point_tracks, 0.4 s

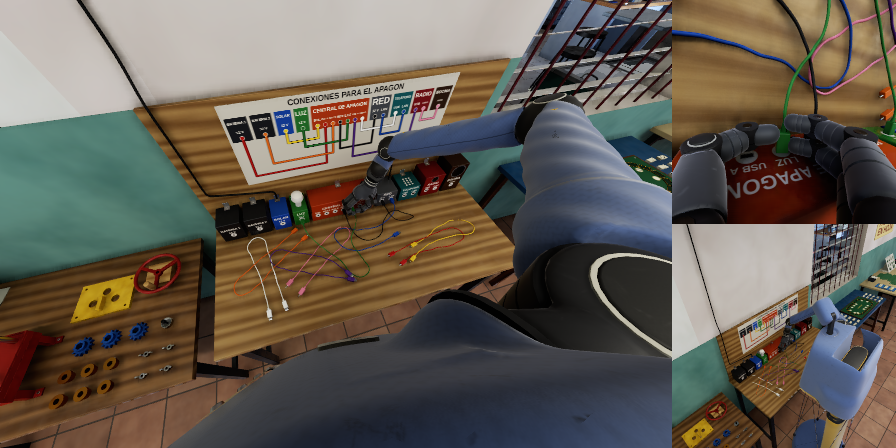R 82 -57 1083, -35 65 68, -87 3 -49, 6, tips 0 -17 158, 15 9 161, -15 15 161. Base. Head -20 54. Camera 883, 0 -58 -81
0: (362.8, 192.9, 1.001)
1: (354.3, 211.2, 1.089)
2: (349.7, 211.2, 1.076)
3: (0.000, -0.017, 0.158)
4: (0.015, 0.009, 0.161)
5: (-0.015, 0.015, 0.161)
base: (0.000, 0.000, 0.000)
head: (-0.349, 0.944)

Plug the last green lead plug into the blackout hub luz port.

0: (362.7, 192.9, 1.001)
1: (354.8, 211.3, 1.090)
2: (349.0, 211.3, 1.074)
3: (0.000, -0.022, 0.159)
4: (0.015, 0.019, 0.160)
5: (-0.015, 0.020, 0.160)
base: (0.000, 0.000, -0.001)
